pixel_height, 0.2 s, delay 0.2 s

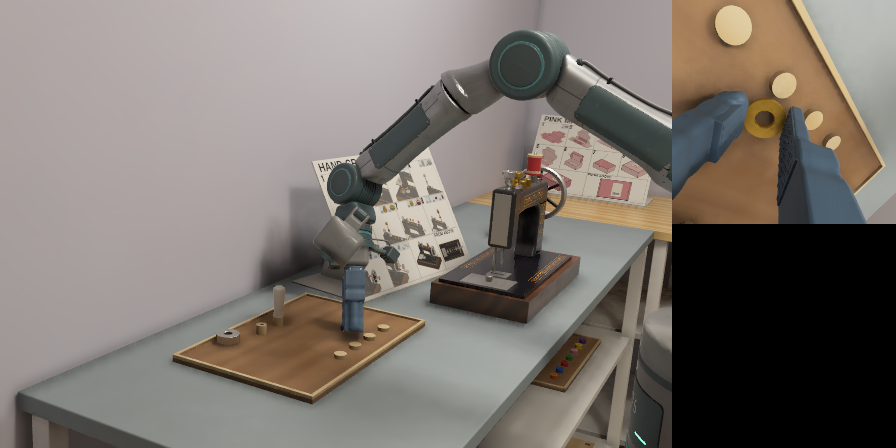R 55 489 1327, 3 90 -44, 6 -44 -89, 30. Base. Camera 521, 1 23 97, 100 -5 0

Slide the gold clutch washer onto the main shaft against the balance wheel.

R359329024498460500498 B500500500
